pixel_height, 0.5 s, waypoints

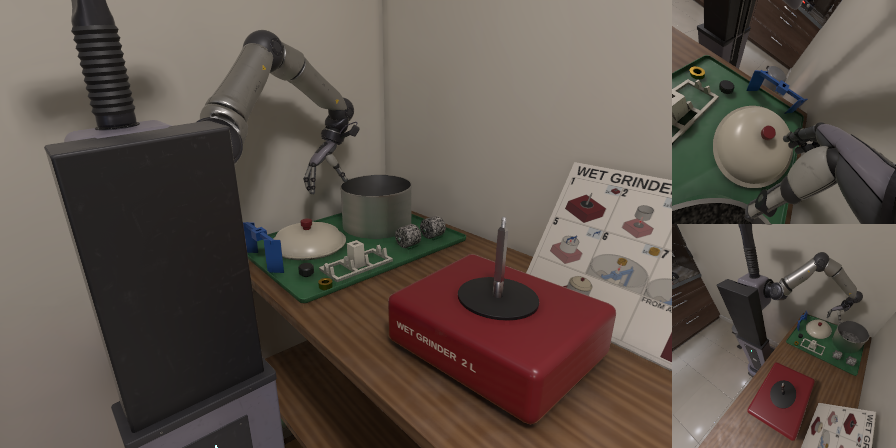R -43 373 1211, 24 97 -9, -94 20 -29, 81, tips 13 -9 104, 18 87 105, 3 88 105, -11 89 102. Base. Camera 532, -2 38 93, 100 6 0

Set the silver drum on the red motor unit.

R341178160500502499472t500524501i500482501m500485500r500482500
